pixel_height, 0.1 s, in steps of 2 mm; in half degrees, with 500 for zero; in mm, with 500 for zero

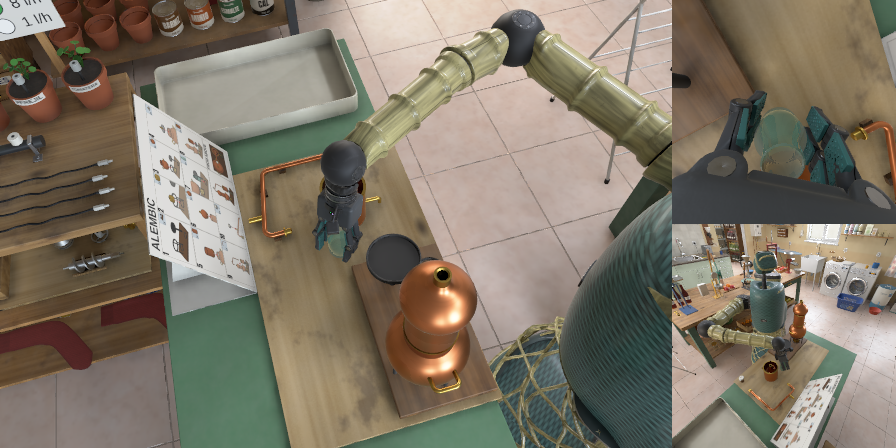R -66 1054 602, -12 97 -20, -88 -1 48, 55. Camera 1903, -5 85 53, 100 6 0

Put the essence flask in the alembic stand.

R336235441500502500490
